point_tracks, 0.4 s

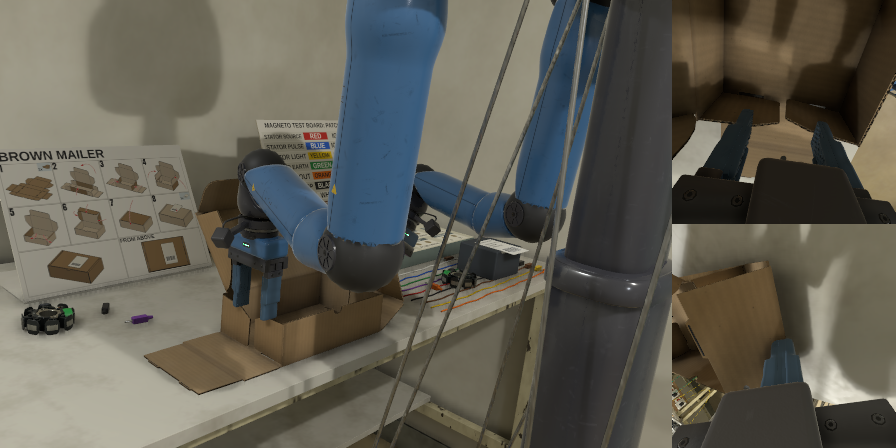R 82 112 1278, -42 90 -15, 55 38 74, 0. L -135 135 1043, -9 97 23, 72 22 -65, 61. Base. Camera 467, 9 -97 -23
0: (399.0, 225.2, 1.296)
1: (372.8, 276.5, 1.270)
2: (377.8, 279.6, 1.285)
10: (258.1, 234.4, 1.016)
11: (269.6, 311.7, 1.017)
12: (238.6, 296.7, 1.070)
base: (0.000, 0.000, 0.000)

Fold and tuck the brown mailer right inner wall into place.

0: (395.0, 221.5, 1.284)
1: (368.4, 273.1, 1.257)
2: (373.5, 276.4, 1.273)
10: (257.6, 243.6, 1.018)
11: (269.4, 320.8, 1.020)
12: (238.0, 305.1, 1.073)
